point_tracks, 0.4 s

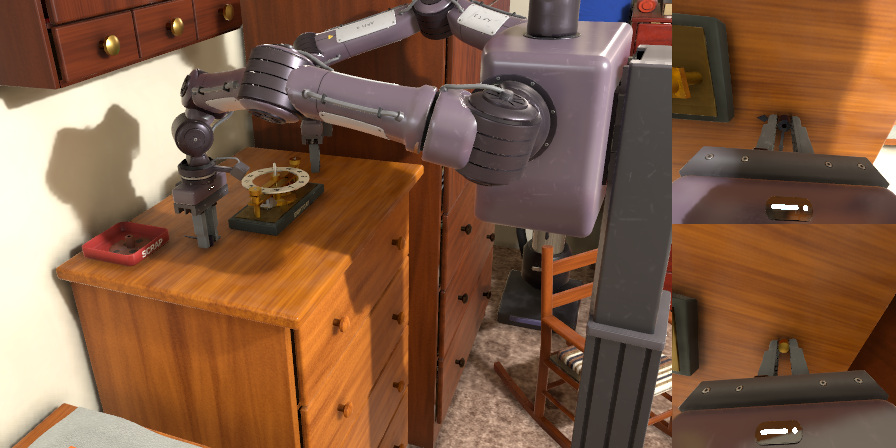R -50 -141 1590, 4 90 44, 4 -44 90, 15. L -245 27 1258, 5 90 43, -39 42 -82, 20. Base. Camera 574, -4 -90 -43
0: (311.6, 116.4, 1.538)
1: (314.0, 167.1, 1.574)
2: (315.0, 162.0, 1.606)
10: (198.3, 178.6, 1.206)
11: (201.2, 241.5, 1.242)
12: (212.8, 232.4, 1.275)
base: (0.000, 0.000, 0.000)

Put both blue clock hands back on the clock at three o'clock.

0: (311.4, 115.0, 1.536)
1: (313.9, 164.7, 1.579)
2: (314.5, 161.8, 1.597)
10: (198.1, 176.8, 1.204)
11: (203.1, 238.3, 1.246)
12: (210.7, 232.3, 1.267)
